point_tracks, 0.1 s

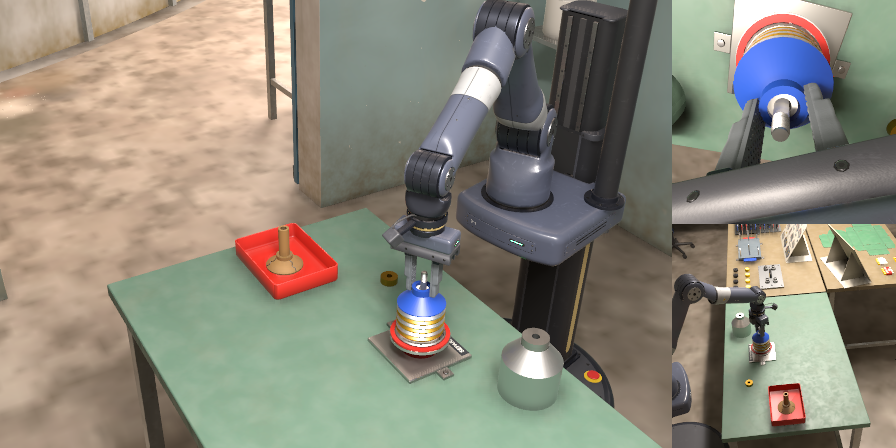R 154 109 1453, 0 86 51, -87 -26 43, 35. Camera 990, 0 -86 -52
0: (425.2, 226.8, 1.391)
1: (435.7, 289.1, 1.441)
2: (407.6, 280.2, 1.464)

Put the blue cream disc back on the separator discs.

0: (425.7, 227.3, 1.393)
1: (440.1, 291.1, 1.439)
2: (403.3, 279.2, 1.470)
